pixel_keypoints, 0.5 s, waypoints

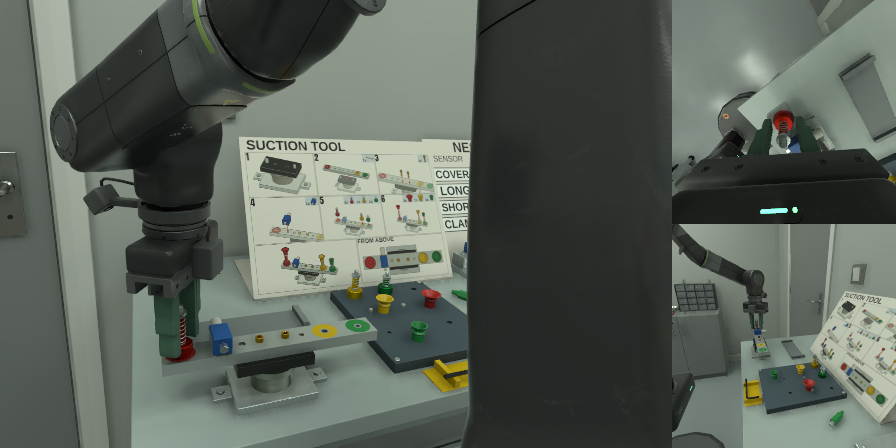R -172 123 494, -7 95 29, 15 -28 95, 33. Base. Camera 364, 7 -95 -29

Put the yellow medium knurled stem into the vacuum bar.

R363405501359584493369550510 B500500500
